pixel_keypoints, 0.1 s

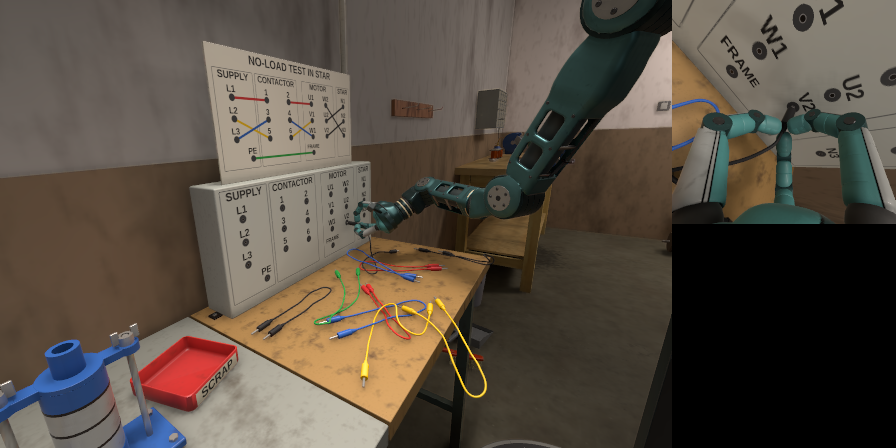R 65 2 997, -75 21 63, 34 -69 64, 9, tips 0 -12 136, 12 7 136, -11 6 137. Base. Camera 381, -4 -96 -27

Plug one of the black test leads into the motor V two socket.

R551487500518503503520497497t500504500i497498500m505497499
